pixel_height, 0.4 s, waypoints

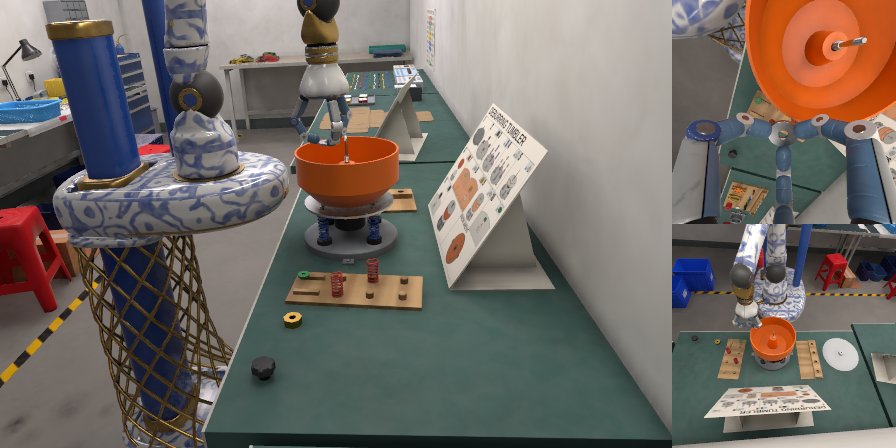R -29 245 942, 0 100 -1, 98 0 -18, 27, tips 0 -23 132, 18 10 132, -18 10 132. Base. Camera 506, -2 40 91, 100 6 0

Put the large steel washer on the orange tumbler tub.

R341118284501500500485t500503499i496497498m504497498 B500500500
